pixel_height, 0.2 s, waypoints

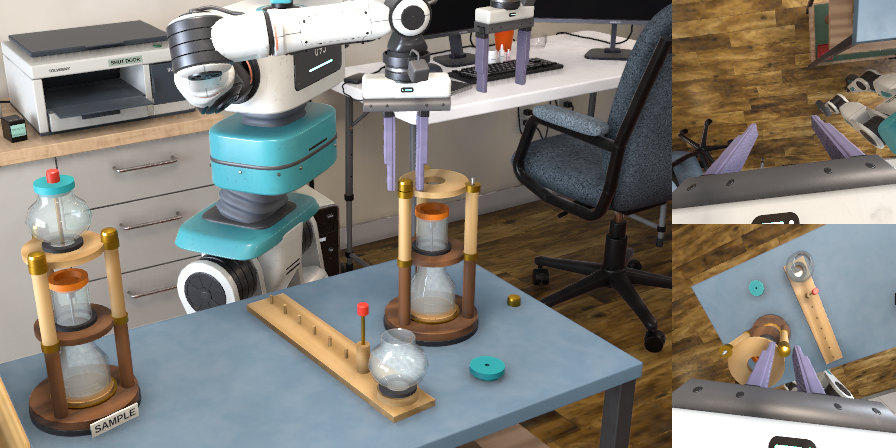R 97 506 1379, 0 100 0, -100 0 1, 32. L 352 521 2034, 0 100 1, -85 0 -53, 100. Base. Camera 779, -1 39 92, 100 2 0

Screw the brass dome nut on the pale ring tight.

R404180273500449500500 L500081258 B500500500
